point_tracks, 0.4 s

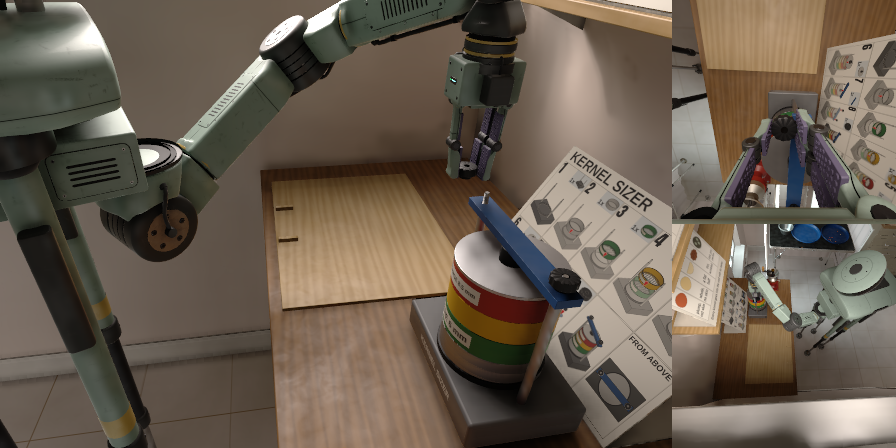R 190 -87 658, -2 84 54, 98 -9 18, 29. Base. Camera 593, 1 -84 -54
0: (482.6, 78.6, 0.593)
1: (450.6, 163.8, 0.653)
2: (481.9, 161.6, 0.662)
base: (0.000, 0.000, 0.000)

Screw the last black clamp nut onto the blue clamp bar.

0: (509.5, 89.6, 0.585)
1: (485.7, 175.0, 0.645)
2: (496.1, 172.1, 0.654)
